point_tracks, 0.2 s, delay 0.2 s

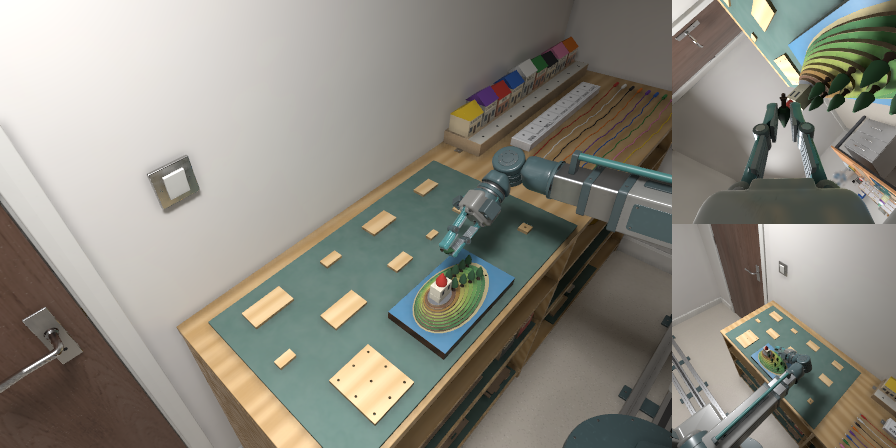R 250 49 961, -62 78 -11, 72 61 32, 15. Base. Camera 1696, -7 -73 -68
0: (481.3, 203.1, 0.974)
1: (444.4, 240.8, 0.955)
2: (454.5, 250.3, 0.967)
base: (0.000, 0.000, 0.000)

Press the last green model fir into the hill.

0: (511.2, 210.1, 1.006)
1: (472.6, 241.2, 0.984)
2: (479.7, 247.4, 0.977)
